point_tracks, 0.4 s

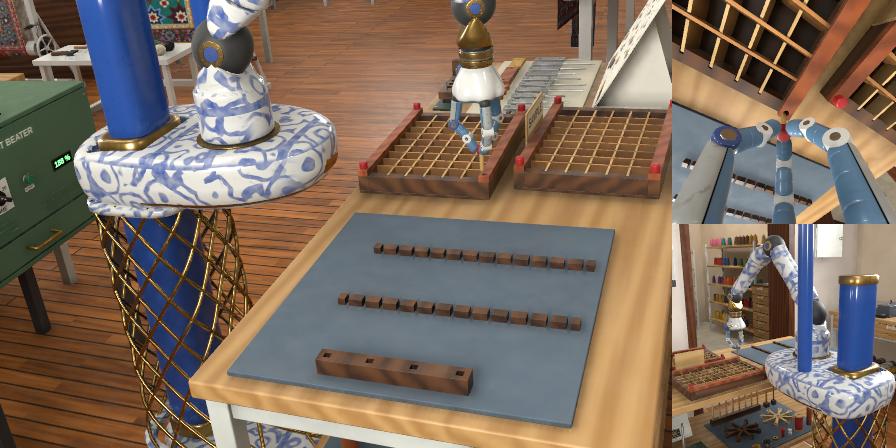R 262 -142 1510, 12 90 42, 92 6 -40, 9, tips 0 -12 146, 10 6 146, -12 7 146. Base. Camera 671, -12 -89 -44
0: (476.6, 79.3, 1.459)
1: (472.3, 143.7, 1.515)
2: (488.1, 144.1, 1.504)
3: (0.000, -0.012, 0.146)
4: (0.010, 0.006, 0.146)
5: (-0.012, 0.007, 0.146)
base: (0.000, 0.000, 0.000)

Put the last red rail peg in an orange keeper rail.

0: (479.9, 85.7, 1.458)
1: (477.8, 149.4, 1.515)
2: (488.7, 149.7, 1.508)
3: (0.000, 0.002, 0.137)
4: (-0.010, -0.005, 0.133)
5: (0.006, -0.003, 0.133)
